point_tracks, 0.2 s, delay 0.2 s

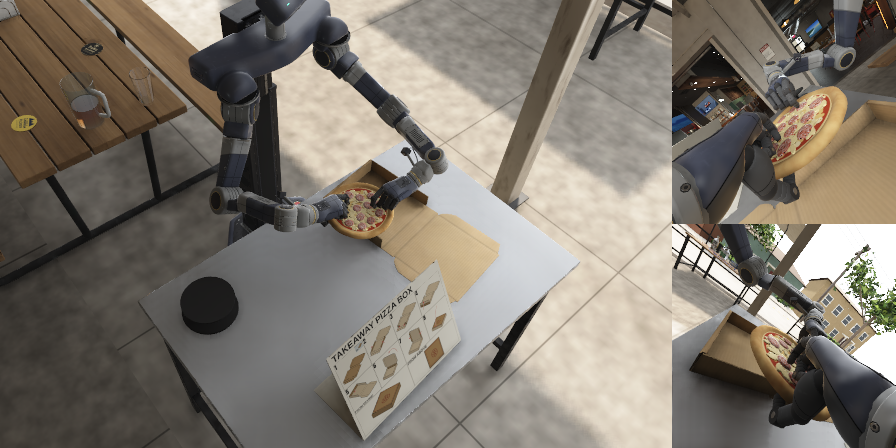R 7 -31 1839, 37 34 86, 75 -66 -6, 30, tips 16 16 107, 16 79 108, 6 44 74, -10 40 66, -22 40 60. L 142 -50 1859, -43 74 51, 71 -6 70, 30, tips 16 -16 107, 16 -78 107, 6 -44 74, -10 -40 66, -21 -39 60. Base. Camera 2389, 4 -62 -79
0: (322.7, 199.2, 1.735)
1: (331.4, 218.5, 1.840)
2: (343.2, 208.0, 1.837)
3: (0.016, 0.016, 0.107)
4: (0.016, 0.079, 0.108)
5: (0.006, 0.044, 0.074)
6: (-0.010, 0.040, 0.066)
7: (-0.022, 0.040, 0.060)
10: (396.9, 178.7, 1.798)
11: (383.7, 207.4, 1.876)
12: (373.6, 208.0, 1.841)
13: (0.016, -0.016, 0.107)
14: (0.016, -0.078, 0.107)
15: (0.006, -0.044, 0.074)
16: (-0.010, -0.040, 0.066)
17: (-0.021, -0.039, 0.060)
base: (0.000, 0.000, 0.000)

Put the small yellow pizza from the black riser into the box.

0: (332.6, 182.5, 1.784)
1: (340.9, 202.5, 1.888)
2: (352.6, 192.8, 1.884)
4: (0.016, 0.078, 0.108)
6: (-0.010, 0.041, 0.066)
7: (-0.021, 0.039, 0.060)
10: (407.7, 169.7, 1.830)
11: (394.0, 198.0, 1.909)
12: (383.9, 198.0, 1.875)
13: (0.016, -0.016, 0.106)
14: (0.016, -0.077, 0.107)
15: (0.006, -0.044, 0.075)
17: (-0.022, -0.039, 0.059)
